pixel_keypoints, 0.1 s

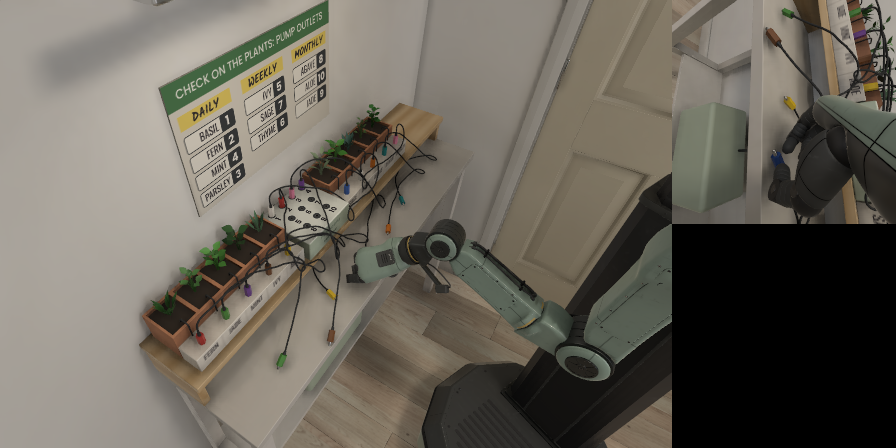R 79 126 1094, -15 22 96, -96 19 -20, 8, tips 22 36 129, 24 73 131, 8 52 81, -13 49 72. Base. Camera 884, 0 -70 -72

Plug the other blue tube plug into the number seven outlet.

R539547505537569499524573498t500498500i499505500m500500507r500499506 B500500500
